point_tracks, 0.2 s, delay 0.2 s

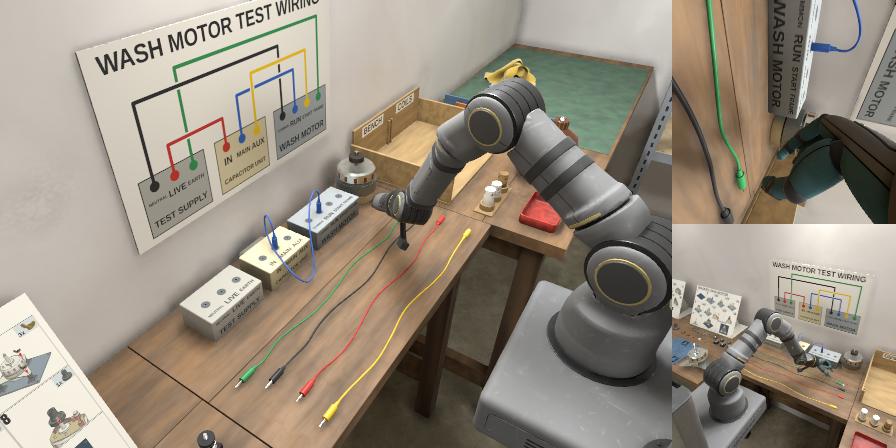R 139 -34 1190, 42 14 90, -82 -37 44, 14, tips 12 21 104, 13 58 105, 6 37 62. Base. Camera 742, 0 -80 -60
0: (375.4, 199.9, 1.083)
1: (399.0, 211.4, 1.183)
2: (386.7, 206.3, 1.198)
3: (0.012, 0.021, 0.104)
4: (0.013, 0.058, 0.105)
5: (0.006, 0.037, 0.062)
base: (0.000, 0.000, 0.000)

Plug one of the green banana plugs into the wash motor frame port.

0: (376.1, 200.5, 1.089)
1: (399.1, 211.6, 1.189)
2: (388.0, 207.1, 1.203)
3: (0.013, 0.023, 0.104)
4: (0.013, 0.055, 0.105)
